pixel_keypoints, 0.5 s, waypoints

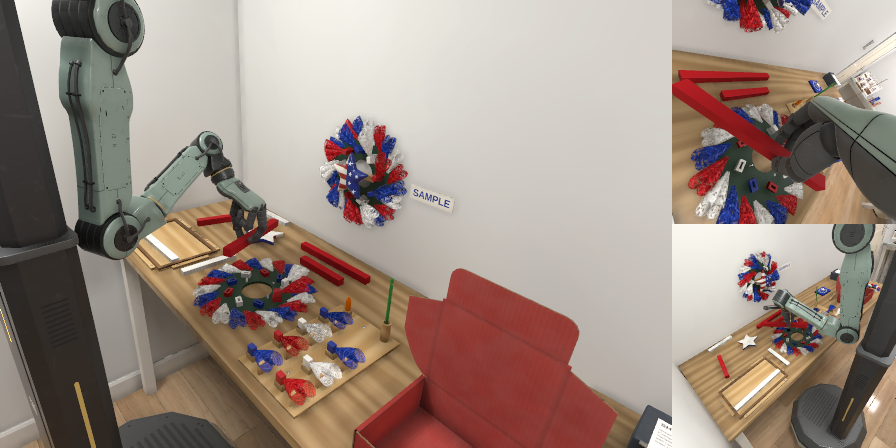R -251 31 1148, -12 94 32, 96 20 -20, 19, tips 20 36 148, 31 75 149, 8 74 150, -13 51 68. Camera 1479, 6 -91 -41

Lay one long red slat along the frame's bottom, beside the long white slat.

R382450554379507550386508557t500518495i499492497m500489496r500499500
